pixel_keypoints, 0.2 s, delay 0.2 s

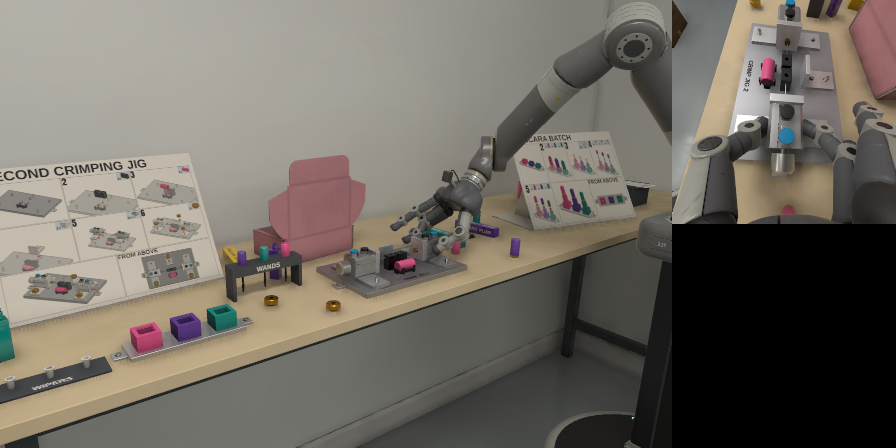R 227 45 1269, -59 79 -16, -58 -27 77, 36, tips 0 -30 175, 30 98 175, 0 30 177, -30 98 175. Base. Camera 1283, 0 -96 -27

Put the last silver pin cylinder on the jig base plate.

R620468500602533498583520502t500495500i500501499m500505501r500500500 B500500500
